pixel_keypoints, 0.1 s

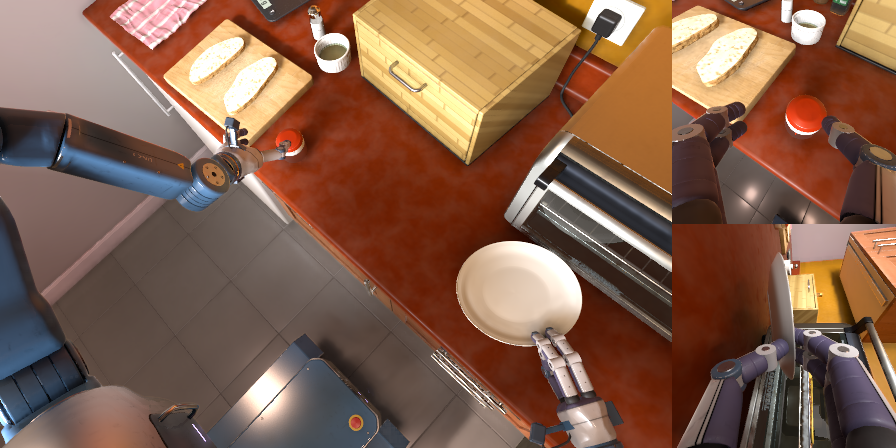R 330 187 655, -24 -83 51, -19 -48 -86, 0, tips 0 -3 142, 12 10 147, -12 10 147. L -155 -177 887, 30 -48 83, 95 19 -23, 82, tips 0 50 146, 12 -49 147, -12 -49 147. Camera 830, -15 -35 -92

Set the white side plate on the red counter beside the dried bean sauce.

R722748530679639527681634528t500516492i500476487m500475486 L399405500450381499405371501t500500500i500499500m500500500
